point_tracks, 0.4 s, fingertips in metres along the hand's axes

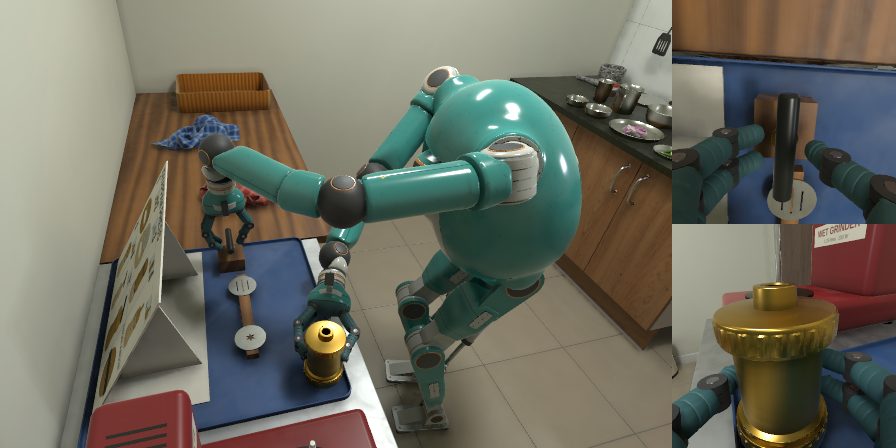R -24 239 821, -9 70 -70, -99 -11 2, 57, tips 0 -40 145, 12 33 146, -12 33 146. L -252 39 1029, -5 79 61, 96 -14 25, 31, tips 0 25 146, 12 -23 146, -12 -24 147. Camera 737, 7 -80 -59
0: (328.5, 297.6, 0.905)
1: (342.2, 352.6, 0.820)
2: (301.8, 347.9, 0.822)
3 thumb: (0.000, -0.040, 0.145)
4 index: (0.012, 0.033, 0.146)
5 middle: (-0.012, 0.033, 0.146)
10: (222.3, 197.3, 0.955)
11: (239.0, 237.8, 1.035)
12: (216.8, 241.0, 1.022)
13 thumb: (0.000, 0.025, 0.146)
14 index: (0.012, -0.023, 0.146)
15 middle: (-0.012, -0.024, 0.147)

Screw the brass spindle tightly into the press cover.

0: (328.4, 297.4, 0.906)
1: (338.3, 351.9, 0.821)
2: (305.8, 348.1, 0.822)
3 thumb: (0.000, -0.011, 0.139)
4 index: (0.012, 0.013, 0.141)
5 middle: (-0.012, 0.013, 0.141)
10: (223.1, 196.1, 0.958)
11: (239.9, 236.9, 1.036)
12: (217.4, 240.0, 1.024)
13 thumb: (0.000, 0.025, 0.145)
14 index: (0.012, -0.024, 0.146)
